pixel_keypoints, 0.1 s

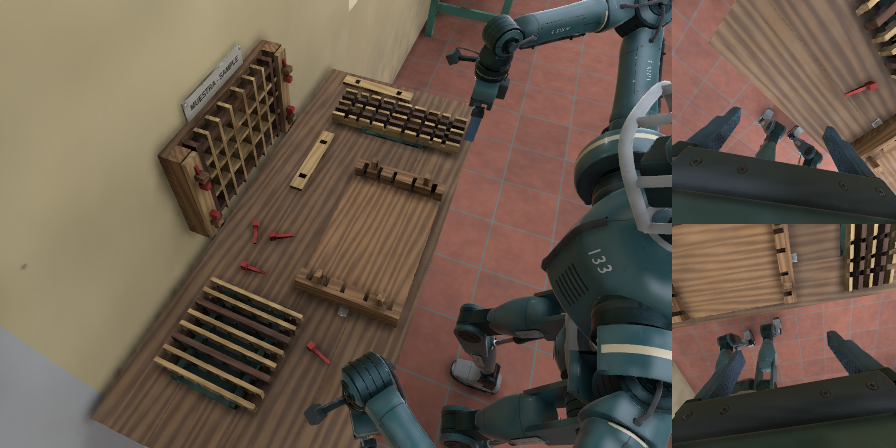R 322 -244 1041, -1 59 81, 32 -76 56, 110. L 42 347 822, -1 58 81, -17 -80 57, 110. Base. Camera 1039, 1 -59 -81

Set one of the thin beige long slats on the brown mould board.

R651276500 L526753500 B523467491
